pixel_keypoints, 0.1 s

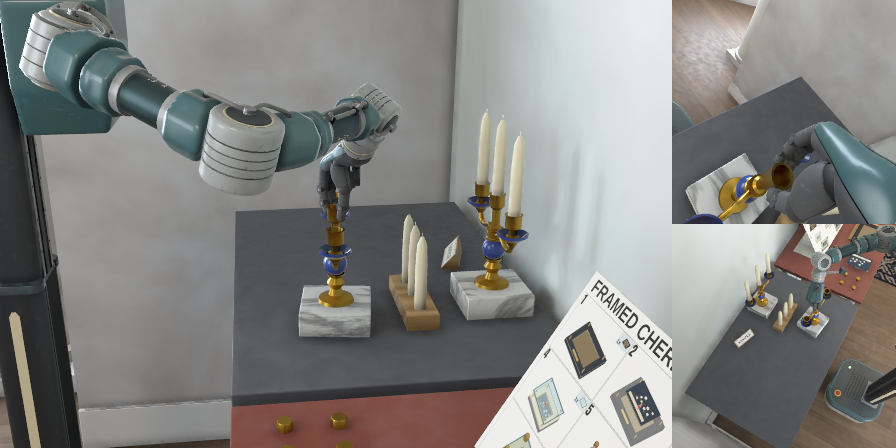R 1 -25 1379, 0 94 33, -42 -30 85, 23, tips 16 26 124, 25 65 125, 6 63 125, -10 43 56, -22 42 50. Base. Camera 671, -1 -94 -34

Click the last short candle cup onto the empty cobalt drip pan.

R501379502503480506497473496t499510498i499495499m500497499r500499500l501500500 B500500500
